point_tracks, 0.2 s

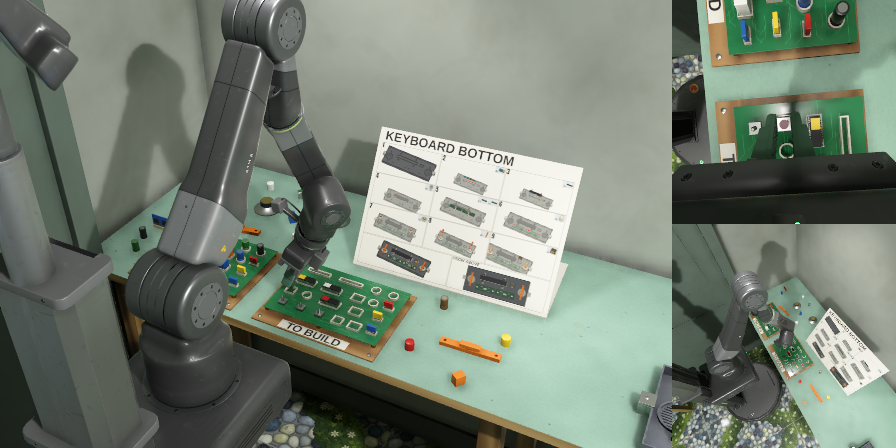R -92 108 1582, -34 65 69, 48 -51 71, 15. Base. Camera 1039, -2 -82 -57
0: (308.2, 239.1, 1.500)
1: (285.2, 281.2, 1.570)
2: (294.1, 271.7, 1.595)
base: (0.000, 0.000, 0.000)

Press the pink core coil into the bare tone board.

0: (308.2, 240.2, 1.502)
1: (287.1, 280.1, 1.577)
2: (292.2, 274.6, 1.591)
